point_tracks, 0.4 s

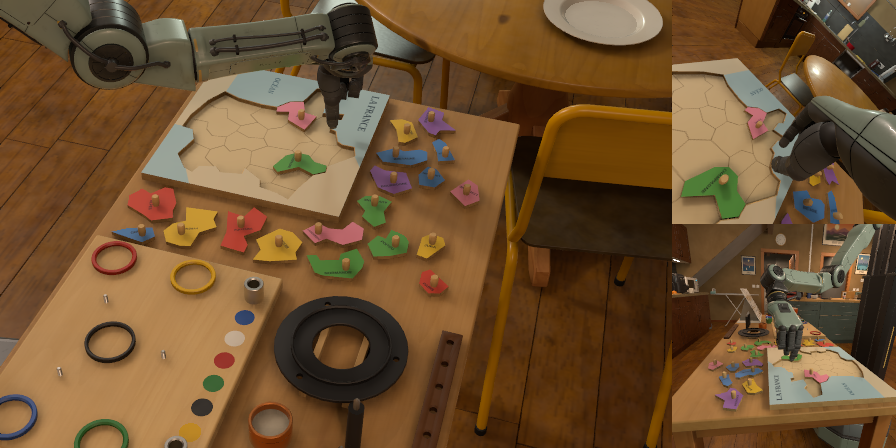R -5 -193 1587, -4 73 69, 3 -68 73, 8, tips 19 36 149, 21 76 150, 8 52 88, -14 49 79. Base. Camera 1019, 4 -73 -68
0: (334.8, 50.1, 1.505)
1: (331.6, 115.1, 1.577)
2: (332.1, 105.3, 1.597)
3: (0.019, 0.036, 0.149)
4: (0.021, 0.076, 0.150)
5: (0.008, 0.052, 0.088)
6: (-0.014, 0.049, 0.079)
base: (0.000, 0.000, 0.000)

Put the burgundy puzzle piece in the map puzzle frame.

0: (384.0, 78.9, 1.453)
1: (375.1, 144.4, 1.525)
2: (381.3, 134.9, 1.545)
4: (0.020, 0.075, 0.150)
5: (0.008, 0.053, 0.089)
